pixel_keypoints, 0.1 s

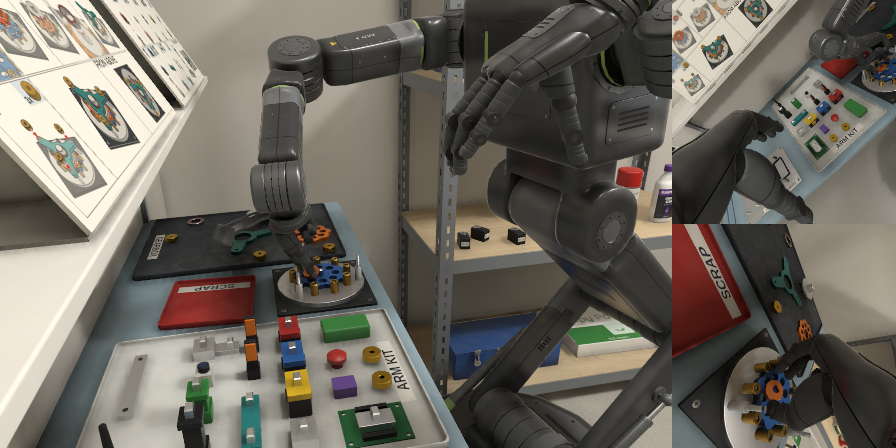R -55 68 894, 40 76 51, -40 -36 85, 35, tips 15 22 124, 24 72 125, 6 72 125, -10 40 66, -22 39 59. L 177 -67 499, 5 92 38, 100 -4 -4, 96, tips 15 12 123, 21 -106 124, 4 -106 125, -13 -107 122, -28 -104 102. Base. Camera 1185, -4 -93 -38

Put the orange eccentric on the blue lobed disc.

R438480501474568502464548502t500500500i500500500m500500500r500500500l500500500 L689201500737393500619400500
